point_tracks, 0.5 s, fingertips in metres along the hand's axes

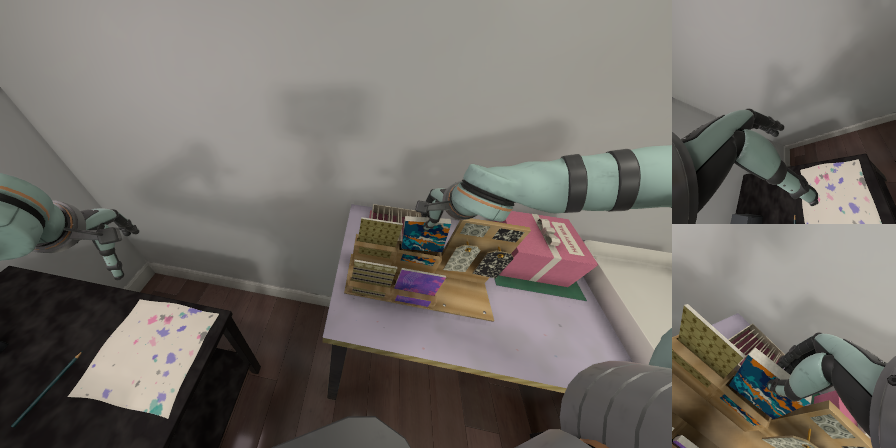R 201 -5 558, -11 65 75, 16 -73 66, 10, tips 13 28 105, 18 51 105, 4 51 105. L -367 46 440, -4 70 72, 31 69 -65, 81, tips 13 10 103, 18 -89 104, 3 -89 105. Base. Camera 577, 4 -69 -72
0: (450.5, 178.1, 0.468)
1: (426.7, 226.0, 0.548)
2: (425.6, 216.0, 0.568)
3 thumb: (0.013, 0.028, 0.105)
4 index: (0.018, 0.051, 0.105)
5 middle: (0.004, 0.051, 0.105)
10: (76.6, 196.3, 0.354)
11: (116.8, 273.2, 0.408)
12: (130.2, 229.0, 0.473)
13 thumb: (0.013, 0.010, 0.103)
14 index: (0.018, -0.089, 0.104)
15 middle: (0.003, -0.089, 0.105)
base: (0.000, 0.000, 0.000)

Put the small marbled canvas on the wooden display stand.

0: (452.4, 185.4, 0.477)
1: (425.1, 228.8, 0.560)
2: (424.4, 222.2, 0.574)
3 thumb: (0.014, 0.041, 0.100)
4 index: (0.017, 0.042, 0.102)
5 middle: (0.004, 0.045, 0.103)
10: (76.7, 196.2, 0.354)
11: (116.9, 273.1, 0.408)
12: (130.3, 229.0, 0.473)
